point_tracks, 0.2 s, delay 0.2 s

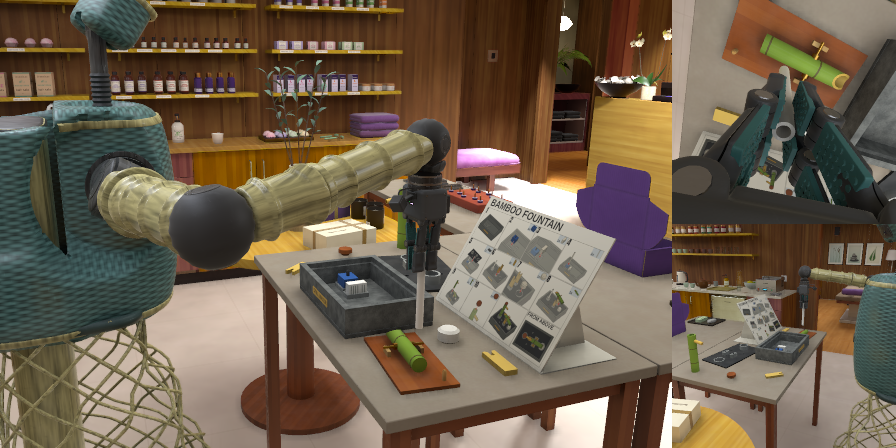R 166 72 1226, -1 97 26, -39 -24 89, 10. Base. Camera 606, 0 -97 -26
0: (423.2, 199.6, 1.195)
1: (424.5, 262.1, 1.212)
2: (416.6, 257.6, 1.239)
base: (0.000, 0.000, 0.000)

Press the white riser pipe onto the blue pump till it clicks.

0: (399.4, 183.9, 1.290)
1: (399.4, 241.6, 1.311)
2: (395.8, 238.8, 1.331)
